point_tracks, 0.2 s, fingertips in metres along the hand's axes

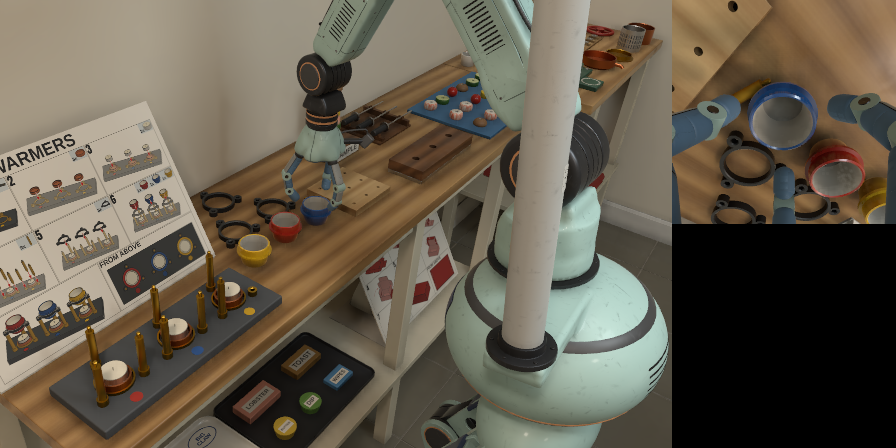R -36 -59 1297, -6 83 55, -36 50 -79, 71, tips 0 -44 147, 38 22 147, -37 22 146. Base. Camera 737, 6 -83 -55
0: (319.7, 137.9, 1.231)
1: (325.2, 182.6, 1.333)
2: (307.8, 203.9, 1.261)
3 thumb: (0.000, -0.044, 0.147)
4 index: (0.038, 0.022, 0.147)
5 middle: (-0.037, 0.022, 0.146)
base: (0.000, 0.000, 0.000)

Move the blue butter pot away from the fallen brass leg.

0: (319.3, 139.5, 1.232)
1: (327.1, 184.6, 1.332)
2: (304.9, 204.7, 1.264)
3 thumb: (0.000, -0.043, 0.146)
5 middle: (-0.037, 0.021, 0.146)
